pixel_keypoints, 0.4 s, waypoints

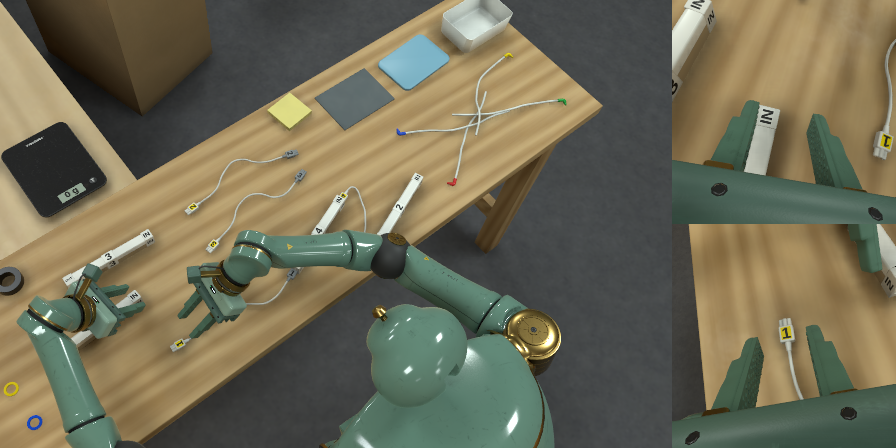R -284 193 1397, -63 67 40, -56 -75 37, 37. L -410 149 1425, 45 -9 89, 70 65 -29, 42. Camera 1414, 6 -46 -88

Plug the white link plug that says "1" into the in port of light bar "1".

R383601504354675504341639504 L237630498293629498274597498
